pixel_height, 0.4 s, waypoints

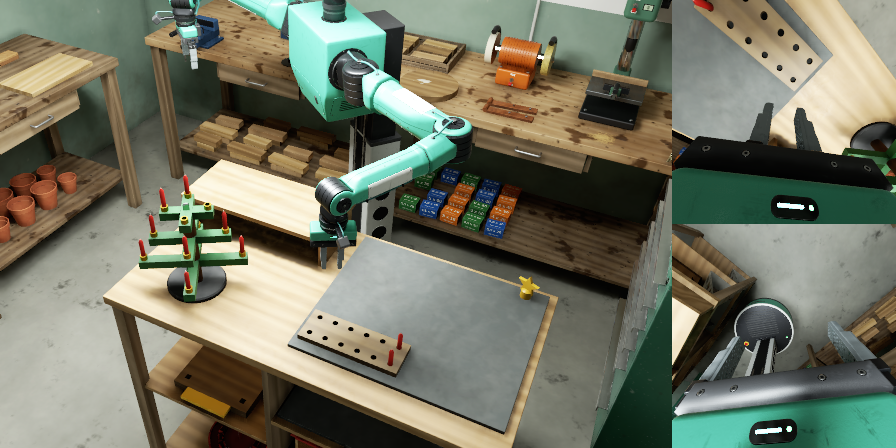R -475 951 2087, 0 100 0, -41 0 91, 110. L 15 1090 1210, -1 100 1, -100 -1 -7, 28. Base. Camera 1319, 1 62 78, 100 -2 0

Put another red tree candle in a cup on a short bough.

R189057368 L382296182499496500500 B500500500
